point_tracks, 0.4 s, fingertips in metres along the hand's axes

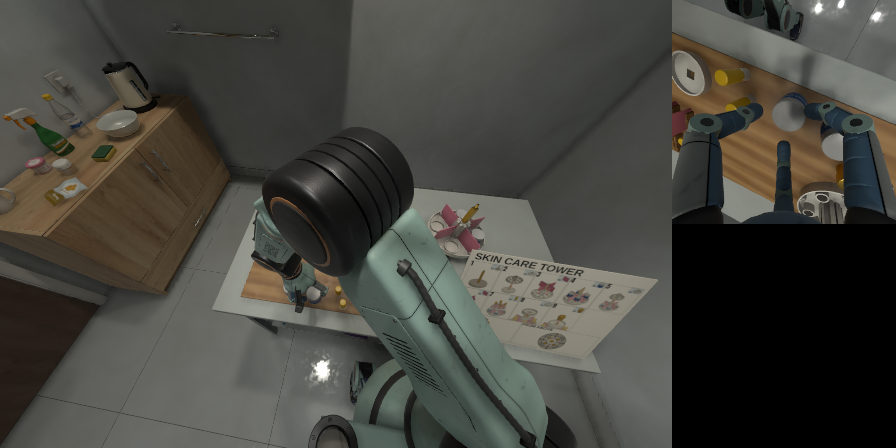R -74 207 700, 27 58 77, -90 -12 41, 55, tips 0 -36 146, 30 17 147, -31 17 146. Base. Camera 1559, 0 -56 -83
0: (295.9, 273.6, 0.608)
1: (321.8, 292.2, 0.685)
2: (301.3, 286.4, 0.715)
3 thumb: (0.000, -0.036, 0.146)
4 index: (0.030, 0.017, 0.147)
5 middle: (-0.031, 0.017, 0.146)
base: (0.000, 0.000, 0.000)

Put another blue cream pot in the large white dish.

0: (296.9, 274.6, 0.616)
1: (323.1, 293.1, 0.692)
2: (301.4, 287.0, 0.724)
3 thumb: (0.000, -0.038, 0.146)
4 index: (0.033, 0.019, 0.147)
5 middle: (-0.033, 0.018, 0.146)
